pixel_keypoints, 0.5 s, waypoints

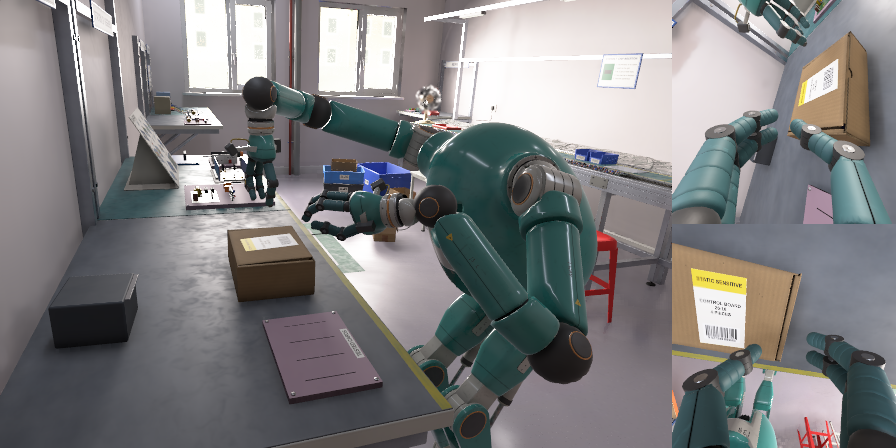R -171 -65 1100, -2 95 32, -53 -28 80, 49, tips 0 -34 146, 12 33 147, -12 33 147. L -40 -10 890, -87 8 48, 39 71 59, 13, tips 0 16 146, 12 -14 147, -12 -14 147. Base. Camera 440, 4 -95 -31

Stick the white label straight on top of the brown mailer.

R418372517427452514414442518t500500500i500500500m500500500 L535482500481498498476483502i500500500m500500500 B500500500
